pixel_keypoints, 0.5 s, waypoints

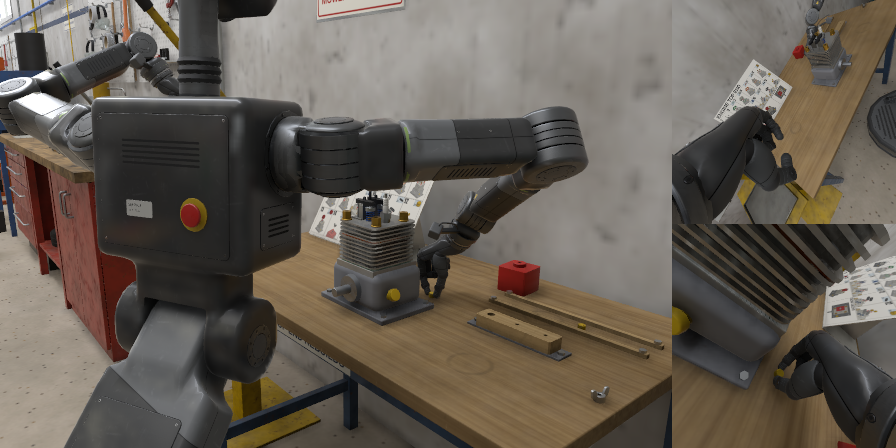R 215 149 1261, 1 97 24, -59 -19 79, 2, tips 15 34 124, 16 59 126, 7 44 66, -10 40 58, -21 40 53. L -361 -222 1385, 0 97 24, -100 2 -7, 12, tips 17 -28 106, 17 -67 108, 6 -43 74, -10 -40 66, -21 -39 59. Base. Camera 1233, -1 -97 -24

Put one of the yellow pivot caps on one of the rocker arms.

R596491492597572494592569490t501510497i501490497m500501496r499502498l500501498 L349289500344364500360364500t500500500i500501500m500500500r500500499l500500500 B500500500
